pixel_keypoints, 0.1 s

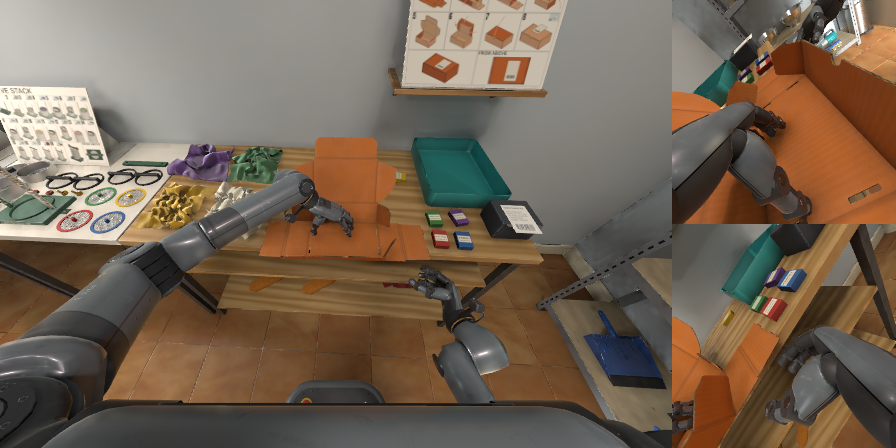R 240 155 645, -71 -36 61, 70 -21 68, 52, tips 16 13 123, 27 81 125, 6 81 124, -16 82 121. L -15 25 737, 2 64 77, -100 3 0, 96, tips 18 9 121, 29 -106 123, 6 -107 124, -18 -107 121. Base. Head 0 50. Camera 1398, 0 -64 -77

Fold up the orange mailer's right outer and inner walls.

R625613502575586497587571506t500500500i500500500m500500501r500500500 L493475511478514507510512509t501499500i500500500m500505502r500500500
